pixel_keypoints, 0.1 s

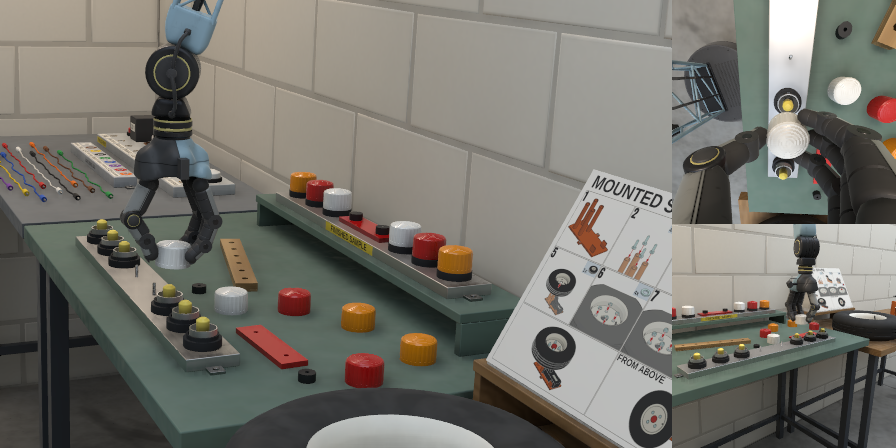R -260 36 1744, -5 97 23, 90 -5 43, 48, tips 0 -32 174, 30 26 177, 0 40 179, -30 24 176. Camera 1448, 5 -97 -24

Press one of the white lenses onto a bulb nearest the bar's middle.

R334426512316537513349534510t500531488i500486496m500468491r500490497
